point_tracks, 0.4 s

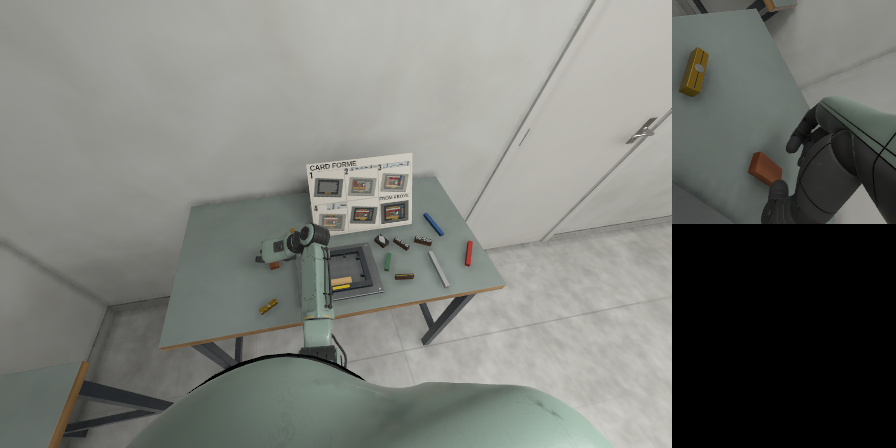R -211 125 952, -13 27 95, -98 7 -16, 25, tips 22 26 129, 22 86 130, 8 52 89, -14 48 80. Base. Head -31 50. Camera 876, 0 -64 -77
0: (274.0, 252.2, 0.837)
1: (283.1, 256.9, 0.955)
2: (270.6, 258.1, 0.948)
3: (0.022, 0.026, 0.129)
4: (0.022, 0.086, 0.130)
5: (0.008, 0.052, 0.089)
6: (-0.014, 0.048, 0.080)
base: (0.000, 0.000, 0.000)
head: (-0.550, 0.873)

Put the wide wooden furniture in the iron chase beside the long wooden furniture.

0: (271.0, 251.1, 0.861)
1: (277.1, 256.3, 0.979)
2: (265.0, 259.0, 0.966)
3: (0.022, 0.025, 0.129)
5: (0.008, 0.053, 0.089)
6: (-0.014, 0.048, 0.079)
